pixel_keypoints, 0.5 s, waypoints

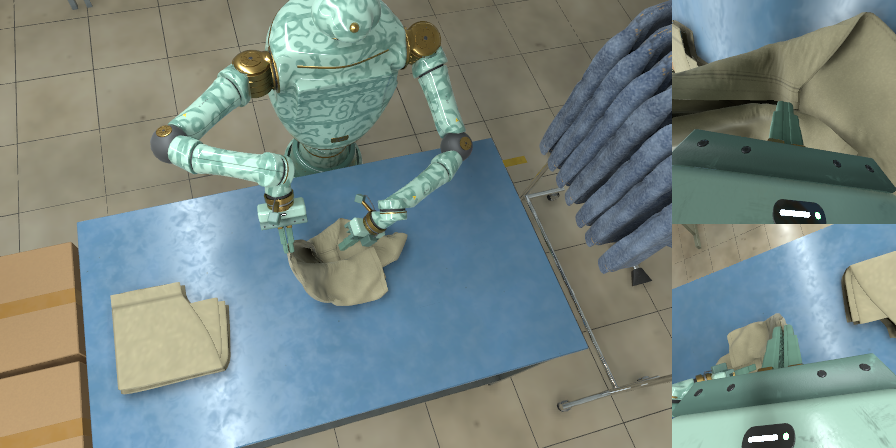R -117 57 1286, 11 85 52, -98 18 -9, 3. L 22 65 1543, -63 50 59, 72 9 69, 0. Base. Camera 1497, 6 -42 -91

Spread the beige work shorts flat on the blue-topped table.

R444470500457531500445534500 L520492496510531506495532497 B500500500
